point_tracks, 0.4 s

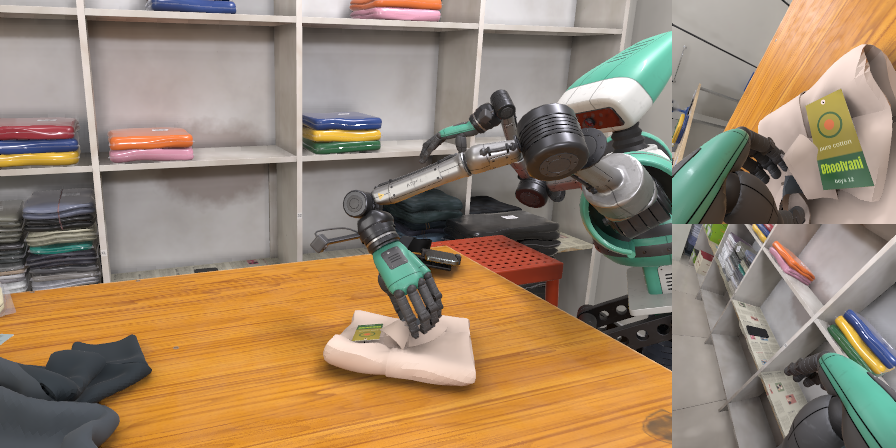R 293 -160 1624, -20 91 35, -89 -32 32, 96, tips 15 -12 123, 21 106 124, 4 106 125, -13 107 122, -28 104 102. L 128 171 1027, 31 88 35, -31 -25 92, 40, tips 15 -19 124, 21 -74 126, 4 -74 125, -13 -74 121, -28 -76 109. Camera 484, 1 -96 -27
0: (454.0, 121.7, 1.581)
1: (462.7, 170.6, 1.605)
2: (422.3, 158.5, 1.642)
3: (0.015, -0.012, 0.123)
4: (0.021, 0.106, 0.124)
5: (0.004, 0.106, 0.125)
6: (-0.013, 0.107, 0.122)
7: (-0.028, 0.104, 0.102)
10: (389.5, 262.0, 0.985)
11: (402.0, 314.8, 1.054)
12: (416.6, 328.9, 1.000)
13: (0.015, -0.019, 0.124)
14: (0.021, -0.074, 0.126)
15: (0.004, -0.074, 0.125)
16: (-0.013, -0.074, 0.121)
17: (-0.028, -0.076, 0.109)

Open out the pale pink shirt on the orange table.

0: (454.1, 121.7, 1.581)
1: (462.8, 170.6, 1.605)
2: (422.5, 158.5, 1.642)
10: (389.6, 261.6, 0.985)
11: (403.4, 315.8, 1.049)
12: (415.1, 327.1, 1.005)
13: (0.015, -0.025, 0.124)
14: (0.021, -0.067, 0.126)
15: (0.004, -0.069, 0.125)
16: (-0.013, -0.069, 0.121)
17: (-0.028, -0.070, 0.109)
